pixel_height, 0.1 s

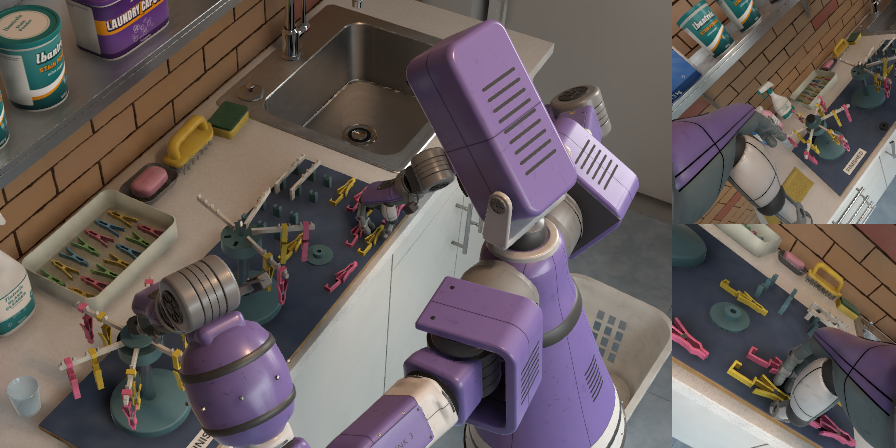R 95 1450 1543, 0 100 0, -86 0 51, 18, tips 15 30 125, 24 63 125, 7 63 125, -10 40 66. L -197 1028 874, 0 100 0, 62 0 -78, 90, tips 15 6 124, 23 -99 125, 6 -99 125, -10 -40 66. Base. Camera 1477, 1 68 73, 100 -1 0

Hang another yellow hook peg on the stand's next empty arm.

R376229027500500500492t500504500i500497500m500495500r500500499 L177344449500500500501t500500500i500500500m500500501r500500500 B500500500
